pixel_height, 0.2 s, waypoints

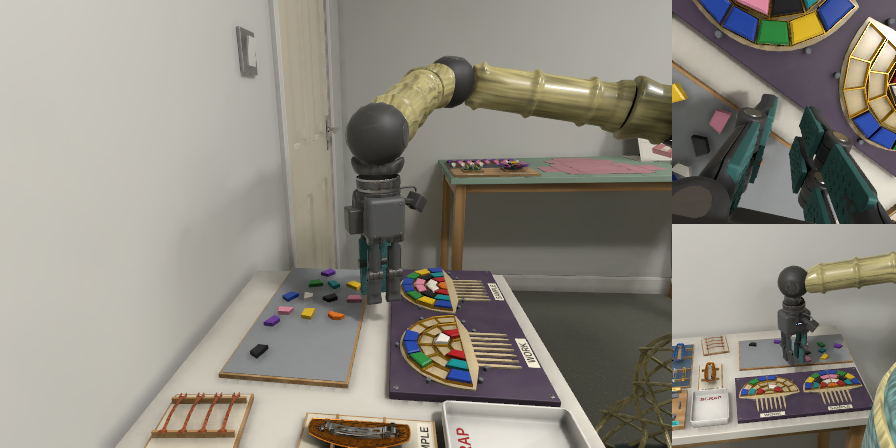R 56 277 575, 0 100 -1, 21 -1 -98, 24. Camera 338, -1 29 96, 100 4 0

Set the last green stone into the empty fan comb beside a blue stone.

R352277059501502500500
